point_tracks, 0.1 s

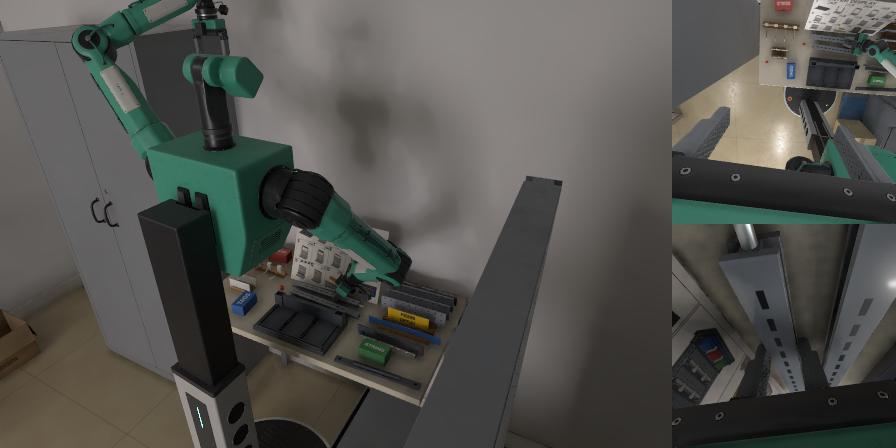R 6 297 1823, -39 57 73, -50 53 -68, 29. L -404 -546 1468, 4 88 47, 83 24 -51, 110. Base. Camera 1149, -4 -88 -48
0: (348.2, 281.4, 1.736)
1: (339.3, 291.4, 1.840)
2: (333.3, 299.1, 1.807)
10: (206.6, 18.3, 1.411)
11: (226.8, 59.1, 1.435)
12: (199.8, 57.1, 1.501)
base: (0.000, 0.000, 0.000)

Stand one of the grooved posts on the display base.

0: (348.2, 281.4, 1.736)
1: (337.5, 293.7, 1.830)
2: (335.1, 296.8, 1.817)
10: (206.6, 18.3, 1.411)
11: (226.8, 59.1, 1.435)
12: (199.7, 57.1, 1.501)
